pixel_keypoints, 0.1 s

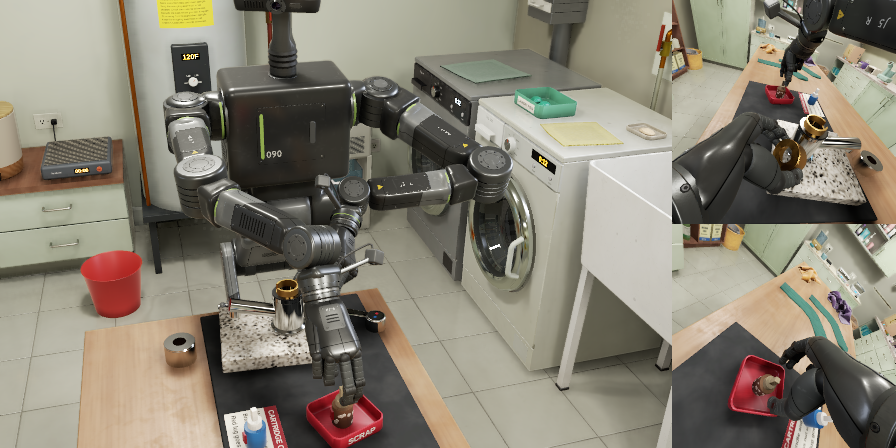R 9 252 1129, -2 89 46, 34 44 -83, 53, tips 15 13 124, 23 80 125, 6 81 125, -10 40 66, -22 39 59. L -54 121 1389, -68 73 -6, -50 -41 76, 42, tips 21 -17 124, 23 -74 126, 5 -73 125, -10 -43 56, -22 -42 51. Base. Camera 850, 0 -88 -47

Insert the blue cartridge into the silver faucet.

R489627482481700485498745481t500499500i500500500m500501500r500500499l500500500 L513524500466583496477600504t499482497i500509499m500508497r500500500l500500500 B500500500
